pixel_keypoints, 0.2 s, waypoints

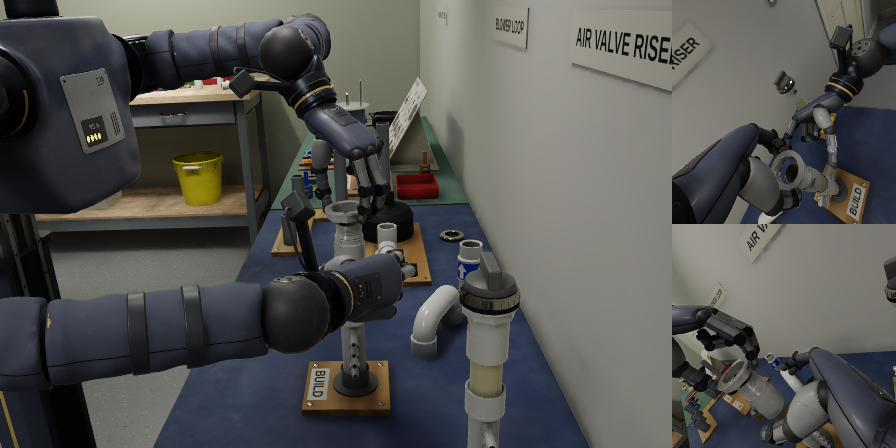R 28 54 768, -16 -3 99, 98 -11 15, 80, tips 15 -1 124, 23 93 126, 6 95 125, -10 40 66, -21 39 59. L 15 -21 780, 5 94 35, -77 -18 61, 47, tips 15 -14 124, 24 -77 125, 6 -75 125, -10 -43 56, -22 -42 50. Base. Camera 540, -5 -94 -35

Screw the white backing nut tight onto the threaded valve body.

R538572531489564529547553524t500513500i500490499m500488500r500500500l500500499 L506340500495469494526479506t501486498i500508499m500505499r500500500l501501500 B500500500
